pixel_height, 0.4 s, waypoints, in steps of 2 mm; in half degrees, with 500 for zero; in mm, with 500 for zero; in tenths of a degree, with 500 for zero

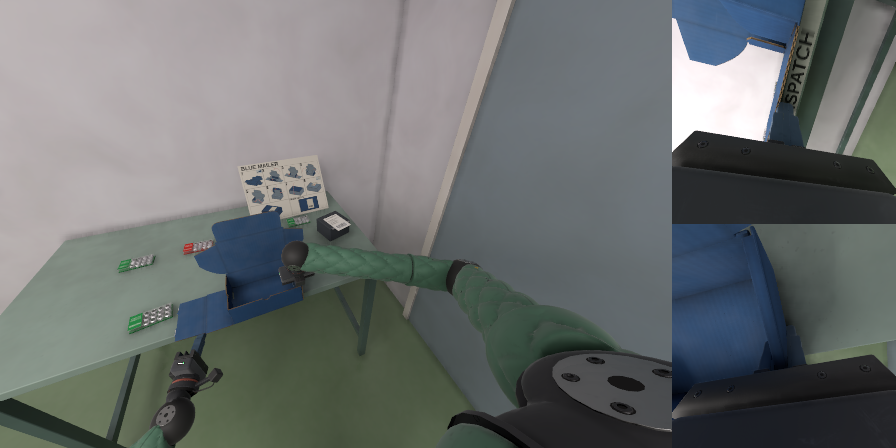R -142 657 546, -13 94 30, 92 0 40, 9. L -413 684 365, -16 0 99, 1 100 0, 0. Base. Camera 1527, 0 58 81, 100 0 0

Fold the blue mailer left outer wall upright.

R296282433502501501498 L200322446500500500502 B500500500
